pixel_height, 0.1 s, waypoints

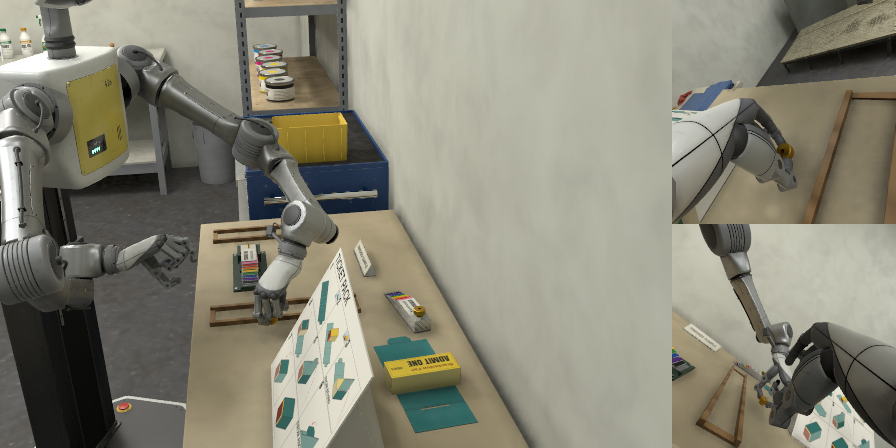R -348 721 1398, 78 63 1, 62 -77 12, 28, tips 15 20 122, 17 81 124, 7 47 80, -11 44 71. L -160 823 1350, 0 100 0, 52 0 85, 9, tips 17 -33 122, 18 -69 124, 7 -47 72, -11 -44 63. Base. Camera 856, -1 40 92, 100 2 0

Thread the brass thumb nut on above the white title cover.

R186270135500500500499t500500500m500500499r500500499 L271310051500501500491t501488496i502511495m500500498r500500498 B500501500
